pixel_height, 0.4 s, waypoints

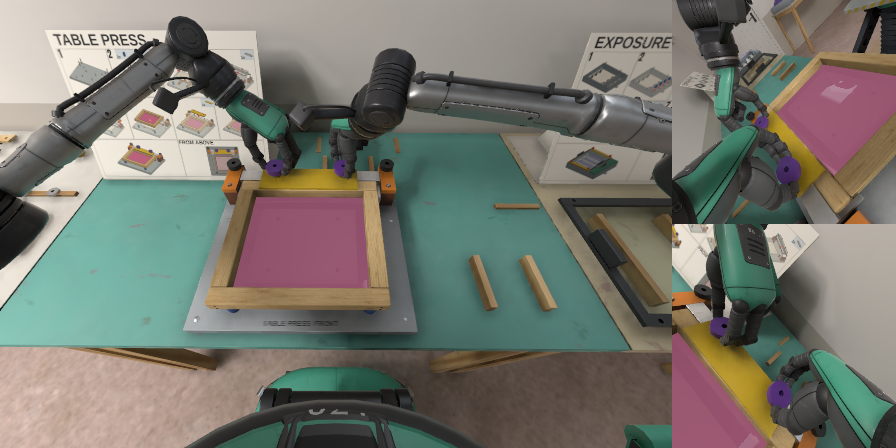R 16 341 385, -1 100 -1, -28 1 96, 30, tips 14 24 124, 24 70 125, 6 69 125, -10 42 56, -22 41 51. L -125 342 388, -1 100 1, -98 -1 22, 31, tips 16 -24 124, 24 -70 125, 6 -69 125, -10 -42 56, -22 -41 51. Base. Head 0 46. Camera 443, 0 82 58, 100 0 0

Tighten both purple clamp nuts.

R342164102500565499485t504519495i499491498m500494498r500501499l500500500 L274164101499563501485t500484496i499509498m500507498r501501501l500500500 B500500500
